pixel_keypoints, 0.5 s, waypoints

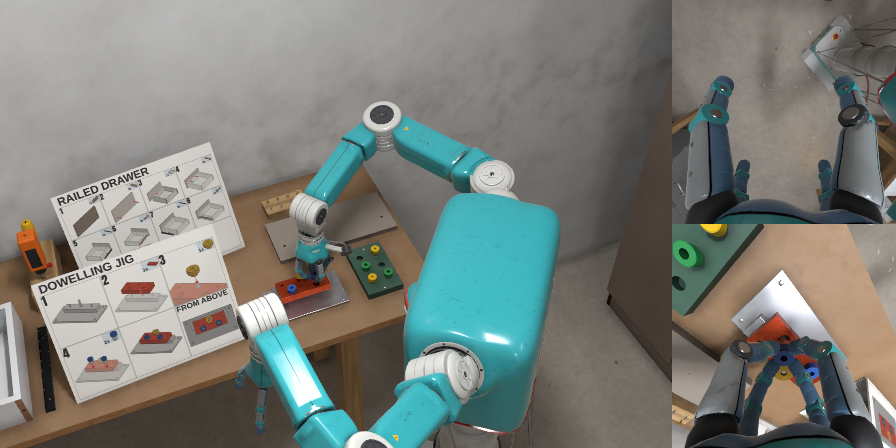R -52 121 1973, 5 71 70, -90 34 -28, 18, tips 0 -16 122, 16 0 123, 0 16 123, -16 0 123. L -107 303 1423, 5 71 70, 32 -68 66, 126, tips 0 73 123, 73 0 123, 0 -73 123, -73 0 123. Base. Camera 1560, -5 -71 -70

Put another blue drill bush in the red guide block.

R476525503483572502475577504t500508496i488500494m500487494r512500494 L432692500 B500500500
